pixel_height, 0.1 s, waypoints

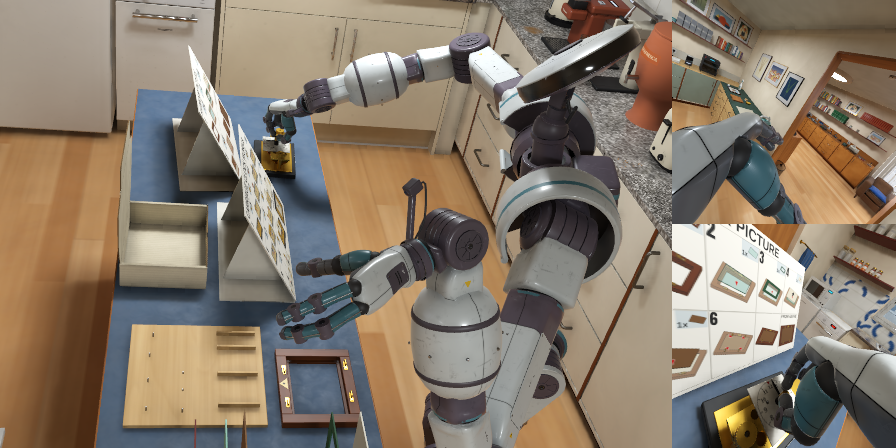R 13 1308 2233, -7 100 6, -64 -9 76, 0, tips 24 44 133, 29 71 135, 8 56 79. L 64 788 911, -90 44 8, 14 11 98, 119, tips 21 14 152, 30 -130 154, 6 -130 154. Base. Camera 1396, 9 58 81, 99 -15 0

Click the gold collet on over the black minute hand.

R276139081500500499501t502516492i502484490m500500500 L297292610500500500500 B500501500
